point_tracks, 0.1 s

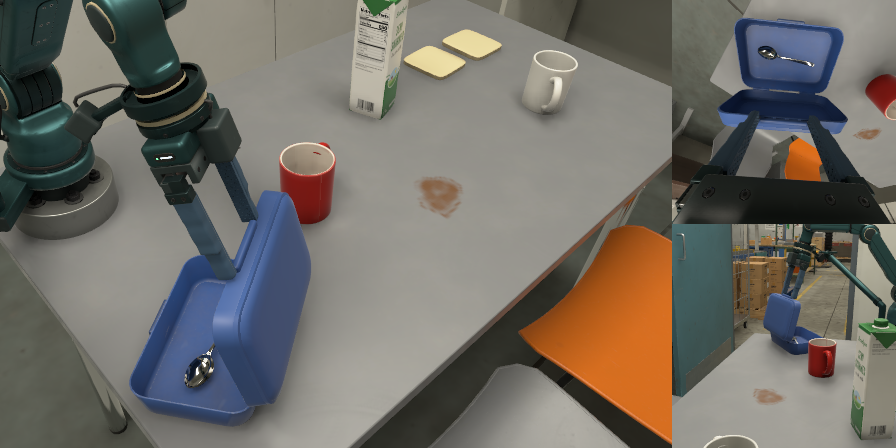R -99 13 587, 25 74 63, 16 -67 72, 70. Camera 610, 5 -73 -69
0: (185.1, 135.2, 0.512)
1: (220.8, 269.9, 0.555)
2: (247.0, 206.6, 0.620)

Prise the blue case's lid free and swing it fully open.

0: (222.7, 135.8, 0.506)
1: (254.0, 271.2, 0.550)
2: (276.4, 208.5, 0.614)
